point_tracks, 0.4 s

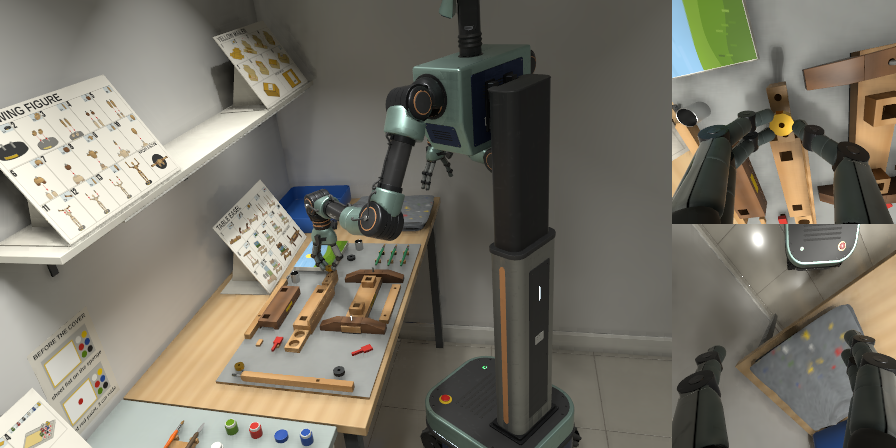R 405 -175 2186, 15 89 42, -77 38 -52, 126, tips 0 -75 146, 12 74 147, -12 74 147. L -23 139 1845, 14 89 43, 85 11 -52, 19, tips 0 18 145, 12 -19 146, -12 -17 146. Base. Camera 992, -15 -89 -42
0: (434.9, 150.0, 2.135)
1: (449.3, 172.7, 2.224)
2: (424.5, 185.0, 2.148)
3: (0.000, -0.075, 0.146)
4: (0.012, 0.074, 0.147)
5: (-0.012, 0.074, 0.147)
10: (322.7, 232.9, 1.794)
11: (332.9, 265.6, 1.835)
12: (323.3, 263.8, 1.855)
13: (0.000, 0.018, 0.145)
14: (0.012, -0.019, 0.146)
15: (-0.012, -0.017, 0.146)
base: (0.000, 0.000, 0.000)

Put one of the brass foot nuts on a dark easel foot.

0: (434.8, 150.0, 2.135)
1: (449.2, 172.7, 2.224)
2: (424.5, 185.0, 2.148)
10: (350.2, 228.3, 1.774)
11: (357.9, 261.3, 1.818)
12: (352.5, 259.7, 1.833)
13: (0.000, 0.011, 0.143)
14: (0.012, -0.012, 0.144)
15: (-0.012, -0.012, 0.144)
